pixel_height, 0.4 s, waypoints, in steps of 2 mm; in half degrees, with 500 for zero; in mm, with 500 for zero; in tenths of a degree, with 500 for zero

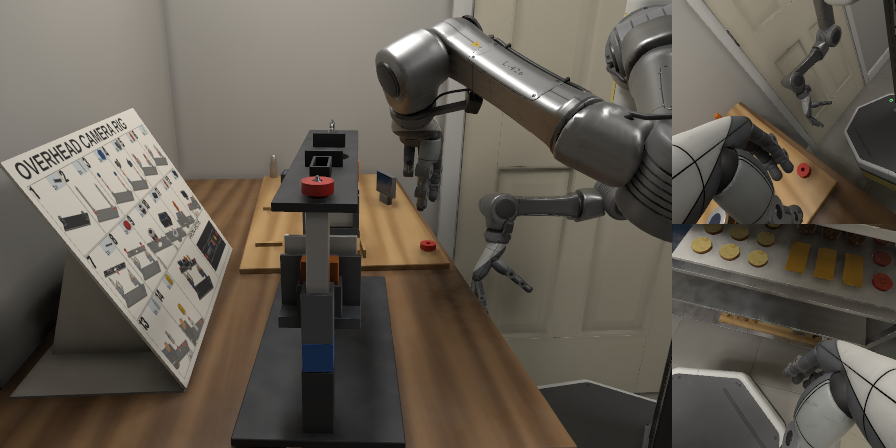R 426 621 1201, 52 78 -35, -81 58 9, 104, tips 9 -10 133, 25 112 135, 7 113 135, -11 113 131. L 144 242 828, 0 100 -1, -27 -1 -96, 36, tips 14 -25 134, 26 -77 135, 7 -77 135, -11 -43 71. Base. Camera 1177, 0 33 94, 100 0 0

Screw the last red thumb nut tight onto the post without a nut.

R505299278500500500500t500500500i500500500r500500500 L433218436501533500501t500499500i500500500m500500501r500500500 B500500500
